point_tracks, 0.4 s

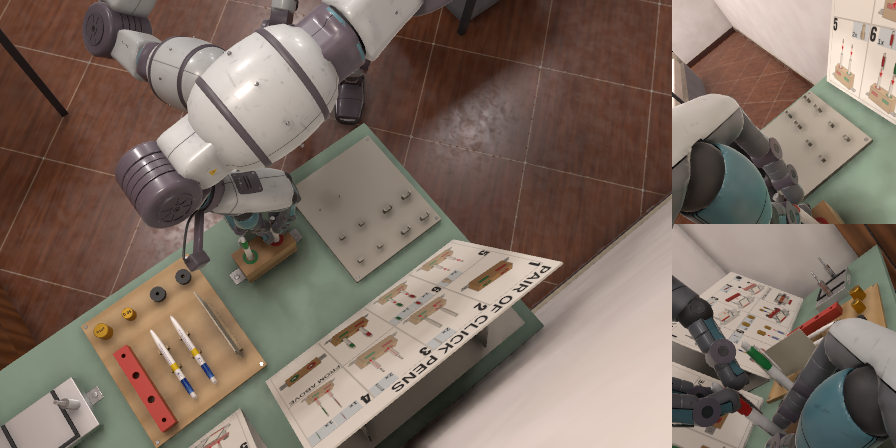R -113 11 1022, 58 81 -2, -80 57 -21, 0, tips 22 41 154, 25 69 156, 9 54 93. L -106 -4 952, 0 34 94, -89 43 -16, 0, tips 22 -48 153, 34 -66 154, 9 -71 155. Base. Camera 1838, 0 -34 -94
0: (228.7, 173.0, 1.025)
1: (273.9, 226.1, 1.024)
2: (264.3, 232.8, 1.020)
3: (0.022, 0.041, 0.154)
4: (0.025, 0.069, 0.156)
5: (0.009, 0.054, 0.093)
10: (260.3, 191.1, 0.839)
11: (263.2, 223.1, 0.951)
12: (274.6, 217.8, 0.954)
13: (0.022, -0.048, 0.153)
14: (0.034, -0.066, 0.154)
15: (0.009, -0.071, 0.155)
base: (0.000, 0.000, 0.000)

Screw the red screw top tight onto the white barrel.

0: (229.3, 173.0, 1.025)
1: (274.6, 225.9, 1.024)
2: (264.9, 232.7, 1.020)
3: (0.022, 0.049, 0.151)
4: (0.025, 0.064, 0.154)
5: (0.009, 0.054, 0.087)
10: (261.3, 190.5, 0.840)
11: (263.1, 220.4, 0.952)
12: (275.6, 218.9, 0.953)
13: (0.022, -0.055, 0.150)
14: (0.033, -0.063, 0.154)
15: (0.009, -0.067, 0.153)
